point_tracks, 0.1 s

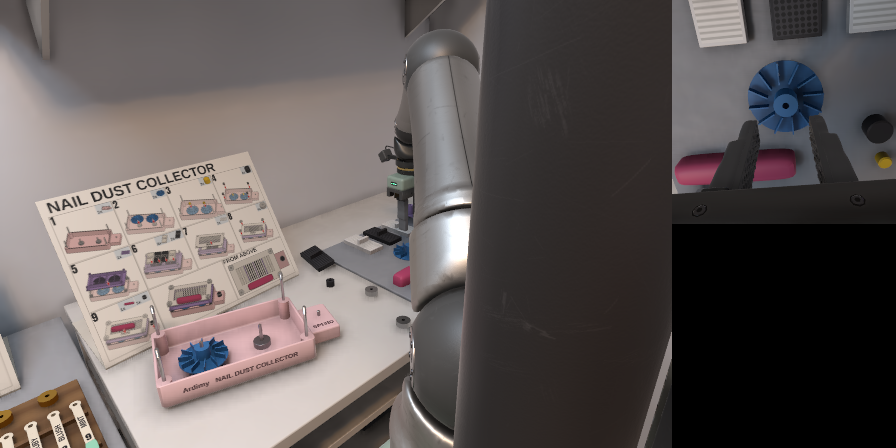R 173 -4 1025, 5 92 38, 76 -28 59, 38. Base. Camera 492, -5 -92 -39
0: (410.3, 171.3, 0.979)
1: (401.1, 224.7, 1.008)
2: (417.4, 217.8, 1.042)
base: (0.000, 0.000, 0.000)

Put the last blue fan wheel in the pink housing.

0: (410.7, 178.5, 0.986)
1: (401.6, 231.3, 1.016)
2: (417.8, 224.0, 1.049)
